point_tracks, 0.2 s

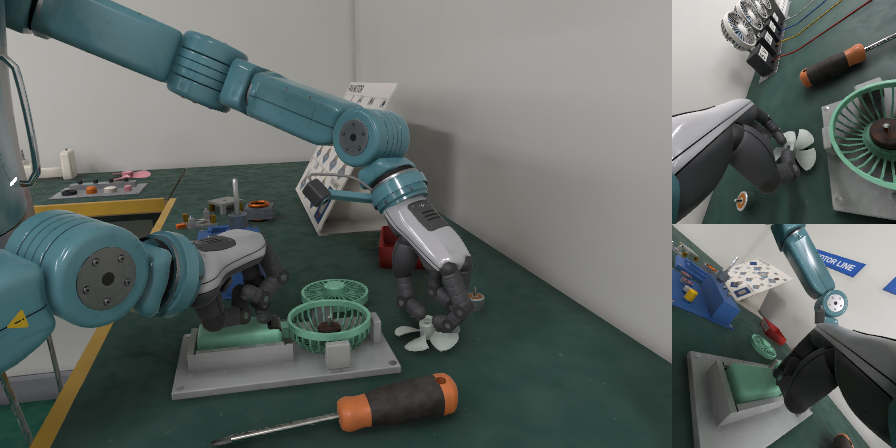R -74 92 545, 30 71 63, 47 -69 55, 0, tips 21 44 80, 17 49 125, 6 44 74. L 103 111 587, 3 96 26, -65 -18 74, 4, tips 18 -33 106, 18 -59 108, 6 -45 63. Base. Camera 278, -3 -96 -26
0: (207.1, 230.6, 0.468)
1: (255.8, 322.3, 0.539)
2: (266.6, 306.6, 0.550)
3: (0.021, 0.044, 0.080)
4: (0.017, 0.049, 0.125)
5: (0.006, 0.044, 0.074)
10: (432.2, 218.1, 0.556)
11: (422.1, 321.8, 0.596)
12: (439.1, 328.7, 0.578)
13: (0.018, -0.033, 0.106)
14: (0.018, -0.059, 0.108)
15: (0.006, -0.045, 0.063)
base: (0.000, 0.000, 0.000)

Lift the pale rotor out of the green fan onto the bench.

0: (211.8, 251.3, 0.474)
1: (256.6, 343.6, 0.541)
2: (267.6, 328.1, 0.553)
4: (0.020, 0.035, 0.119)
5: (0.006, 0.043, 0.075)
10: (433.2, 225.7, 0.557)
11: (424.0, 329.0, 0.596)
12: (439.1, 335.3, 0.581)
13: (0.018, -0.034, 0.106)
14: (0.018, -0.058, 0.108)
